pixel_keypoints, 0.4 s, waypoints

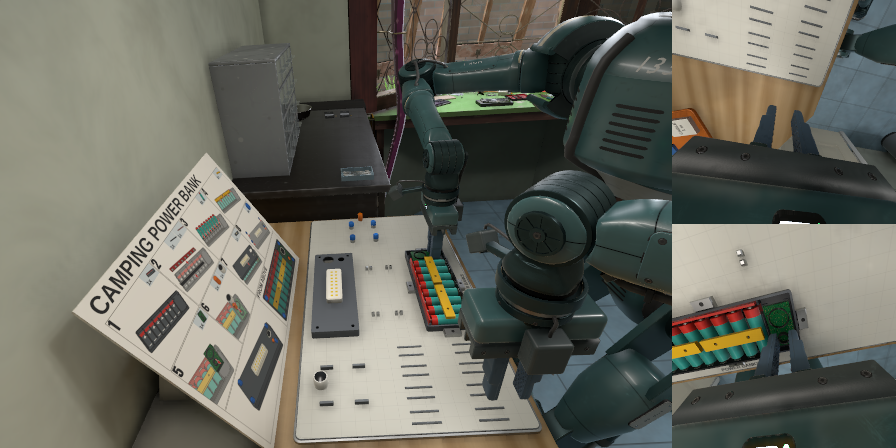R 209 55 783, 5 85 52, -1 -52 85, 15. L 183 172 393, 5 85 52, 100 -5 -2, 23. Base. Camera 499, -5 -85 -52

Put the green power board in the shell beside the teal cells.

R600473512597550519594542503 L693615498689737501649739500 B500500500
